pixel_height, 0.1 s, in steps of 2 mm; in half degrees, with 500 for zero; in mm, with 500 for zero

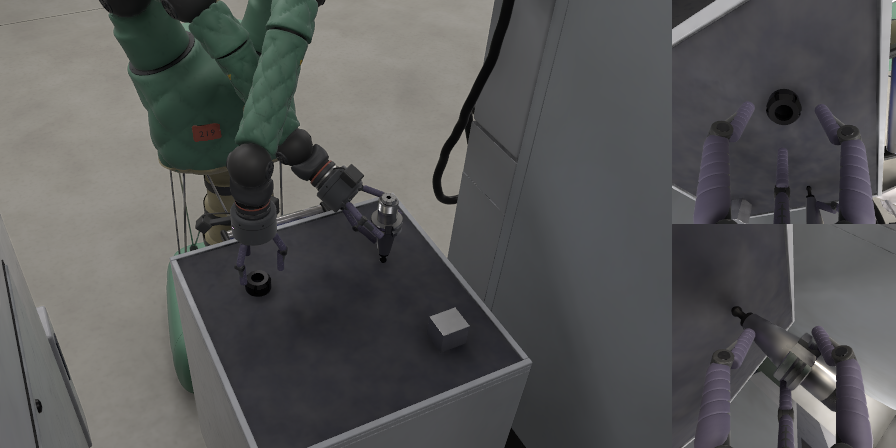R 118 976 1074, 75 47 -47, 66 -44 61, 73. L -129 1004 992, 0 100 0, -50 0 86, 77. Camera 1897, 2 67 74, 100 -2 0

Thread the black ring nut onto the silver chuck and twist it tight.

R382228460500500500486 L257274434500500500492
